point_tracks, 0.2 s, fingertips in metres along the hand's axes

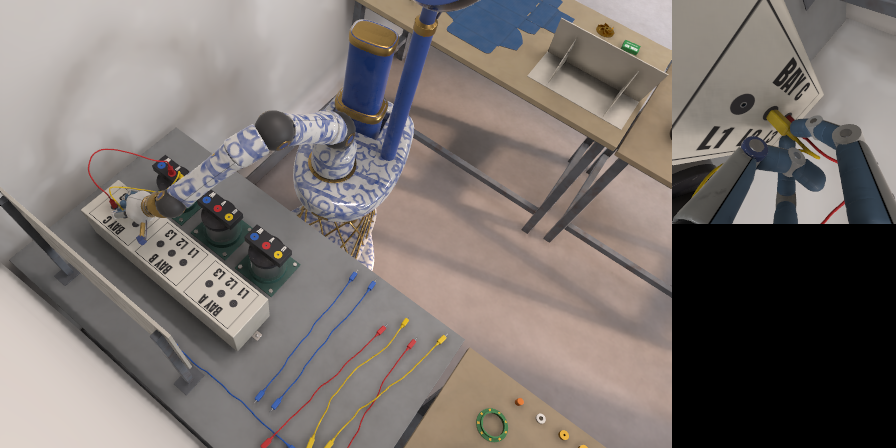R -605 -39 1473, -74 5 67, -56 -59 -58, 21, tips 0 28 100, 11 10 143, -9 9 142. Base. Camera 1488, 8 -48 -87
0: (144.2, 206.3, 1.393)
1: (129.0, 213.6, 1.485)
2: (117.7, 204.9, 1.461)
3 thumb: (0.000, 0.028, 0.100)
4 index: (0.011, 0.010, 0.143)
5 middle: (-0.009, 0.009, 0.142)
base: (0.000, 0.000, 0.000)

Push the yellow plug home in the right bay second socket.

0: (142.5, 204.7, 1.389)
1: (125.3, 210.5, 1.477)
2: (119.1, 205.8, 1.464)
3 thumb: (0.000, 0.027, 0.100)
4 index: (-0.004, 0.000, 0.133)
5 middle: (0.005, 0.000, 0.134)
